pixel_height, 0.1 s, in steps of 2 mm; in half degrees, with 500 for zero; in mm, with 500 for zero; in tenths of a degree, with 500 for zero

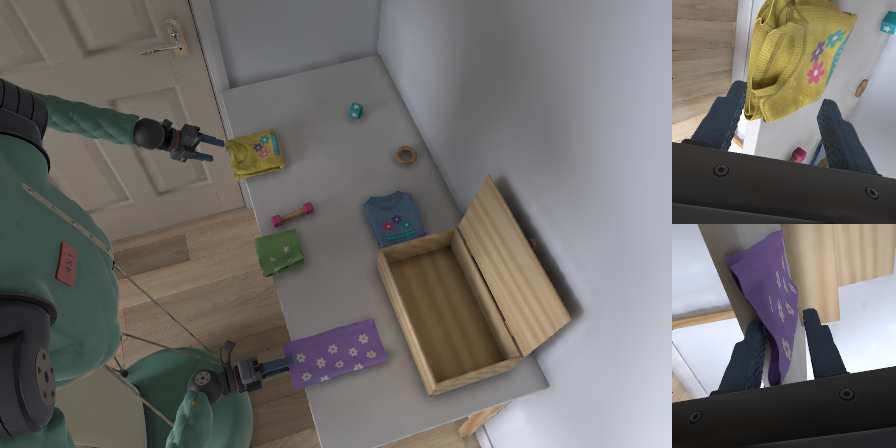R -128 1360 394, 95 7 30, 7 -100 2, 32. L -375 1301 1027, 73 64 22, 61 -77 19, 60. Base. Camera 2155, -1 86 51, 100 1 0

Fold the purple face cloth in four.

R289363398500500499490 L214150427 B500500500
